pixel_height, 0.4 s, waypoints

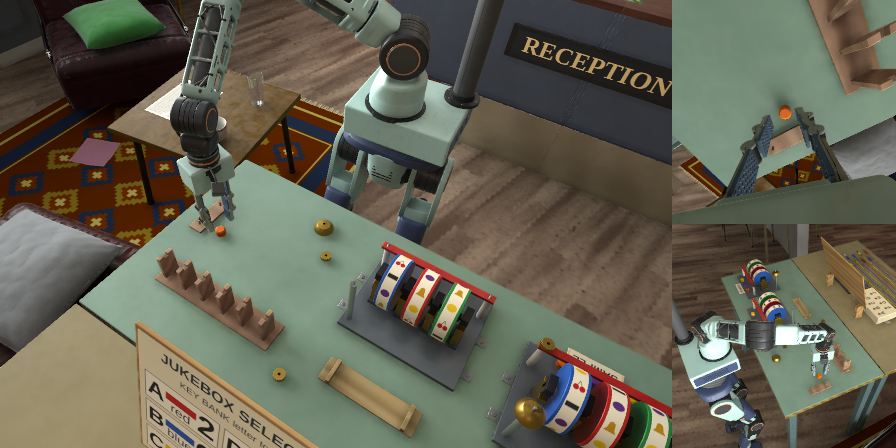R -234 797 687, 1 100 0, -74 0 -67, 42. Base. Camera 855, 4 76 65, 100 -5 0

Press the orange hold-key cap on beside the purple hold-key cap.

R219226024500499499500 B500500500
